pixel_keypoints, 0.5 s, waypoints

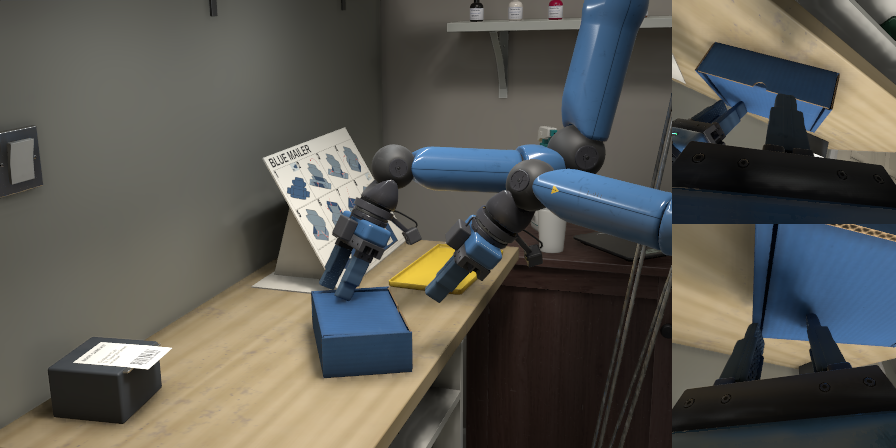R 1 105 1452, -43 90 5, 46 27 -85, 48. L 156 104 1332, -58 72 39, -6 44 -90, 0. Base. Camera 541, -3 -97 -25

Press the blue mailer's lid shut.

R517436484493533483498540504 L644511416591607419583575429 B500500501
